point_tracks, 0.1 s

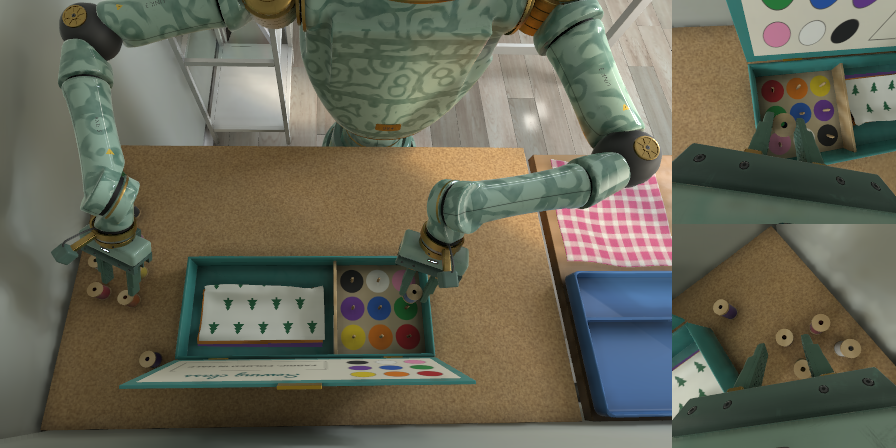R -412 112 759, -25 76 60, -91 -39 11, 48. L 146 126 739, -18 74 65, -95 -31 9, 29. Base. Camera 842, 3 -37 -93
0: (114.2, 235.1, 0.687)
1: (134.8, 288.7, 0.755)
2: (104.5, 274.1, 0.763)
10: (436.0, 245.4, 0.661)
11: (400.8, 286.1, 0.741)
12: (426.2, 294.8, 0.737)
base: (0.000, 0.000, 0.000)

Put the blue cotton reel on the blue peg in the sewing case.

0: (114.3, 235.3, 0.686)
1: (134.9, 288.9, 0.755)
2: (104.6, 274.3, 0.763)
10: (421.6, 238.9, 0.670)
11: (389.7, 280.2, 0.751)
12: (411.7, 287.9, 0.747)
